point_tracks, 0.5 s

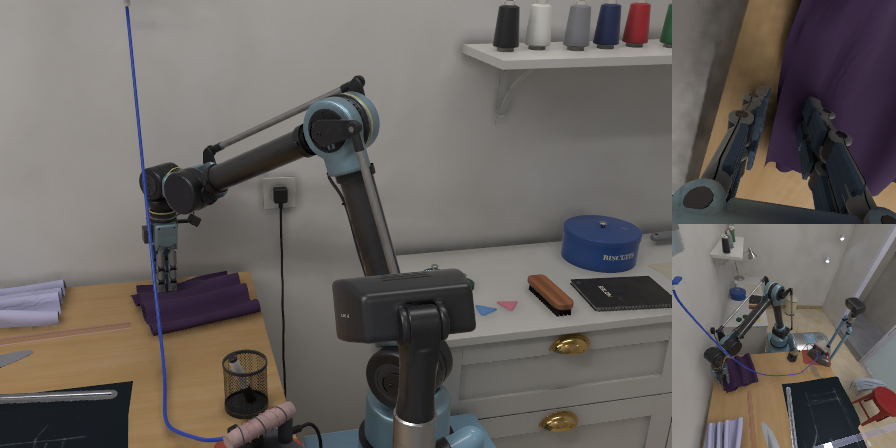R -417 136 1814, -5 94 35, 40 34 -85, 36. Camera 1636, 1 -93 -37
0: (162.3, 233.0, 1.772)
1: (161.2, 274.3, 1.838)
2: (166.0, 283.6, 1.790)

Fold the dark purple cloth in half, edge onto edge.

0: (162.0, 232.8, 1.771)
1: (162.5, 277.0, 1.822)
2: (164.2, 280.3, 1.805)
